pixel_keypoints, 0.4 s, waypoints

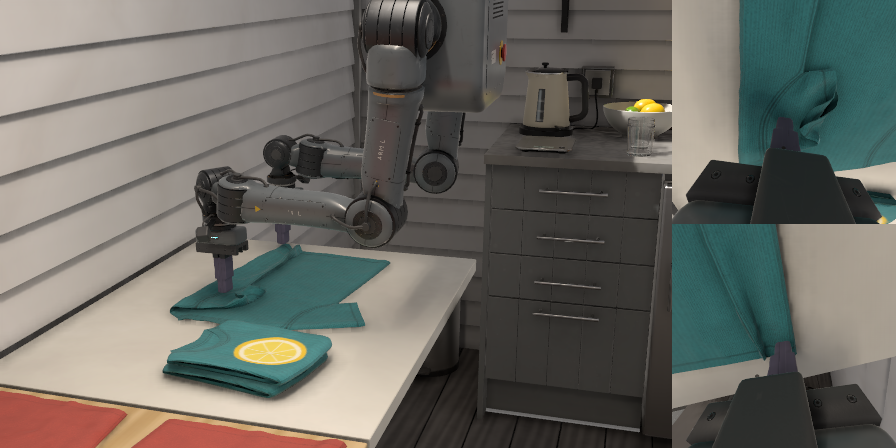R -126 33 2178, 1 96 27, -91 -10 41, 0. L -226 125 1864, 5 97 25, 90 7 -42, 0. Base. Camera 647, -1 -96 -26

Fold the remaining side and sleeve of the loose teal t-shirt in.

R445456502450530502443528502 L385520504395605503384604504 B500500500
